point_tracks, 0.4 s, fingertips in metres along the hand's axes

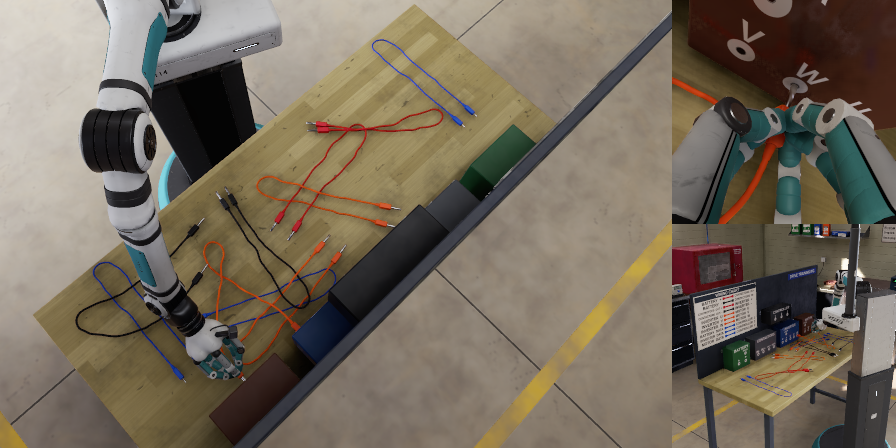R -238 342 1244, 51 75 42, -84 55 5, 5, tips 0 -8 144, 9 -2 144, 5 8 144, -4 14 146, -12 -9 146. Base. Camera 1351, 4 -31 -95
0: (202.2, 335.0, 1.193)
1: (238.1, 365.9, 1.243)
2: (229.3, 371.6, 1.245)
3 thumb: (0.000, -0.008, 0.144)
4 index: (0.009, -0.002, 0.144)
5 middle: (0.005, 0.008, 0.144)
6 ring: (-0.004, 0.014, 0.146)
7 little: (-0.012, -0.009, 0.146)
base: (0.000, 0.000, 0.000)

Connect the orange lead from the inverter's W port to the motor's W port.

0: (202.6, 335.7, 1.193)
1: (237.7, 367.1, 1.243)
2: (230.6, 371.6, 1.244)
3 thumb: (0.000, 0.003, 0.137)
4 index: (-0.009, 0.003, 0.132)
5 middle: (-0.005, -0.006, 0.132)
6 ring: (0.005, -0.006, 0.131)
7 little: (0.008, 0.003, 0.132)
